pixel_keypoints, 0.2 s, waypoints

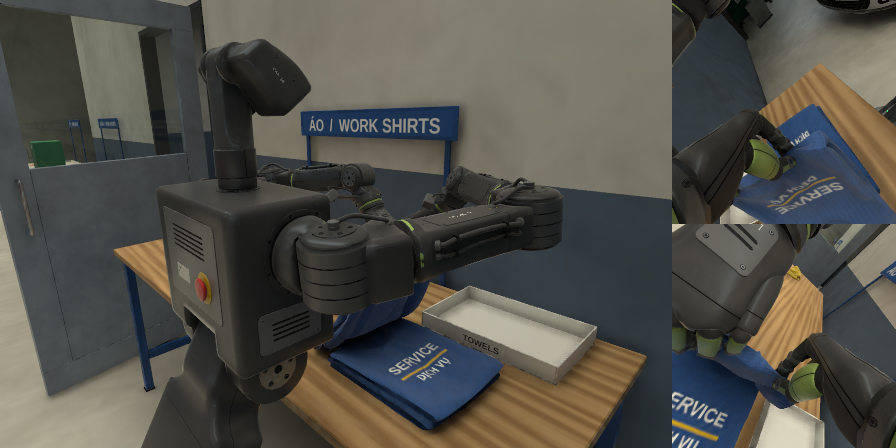R 202 74 1031, -1 95 32, -67 -24 70, 2, tips 16 33 125, 20 51 126, 8 50 126, -13 48 122, -28 49 109. L 109 103 939, -1 95 31, -67 -24 70, 4, tips 16 -31 125, 22 -51 126, 6 -50 126, -13 -48 122, -27 -49 109. Base. Camera 619, -3 -96 -26

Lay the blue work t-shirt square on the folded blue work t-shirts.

R589485487587554492582551487t505541480i498479490m496487493r500500500l500501500 L555503486549574486555578491t504459480i496523488m498512494r500501500l500500500 B500500500
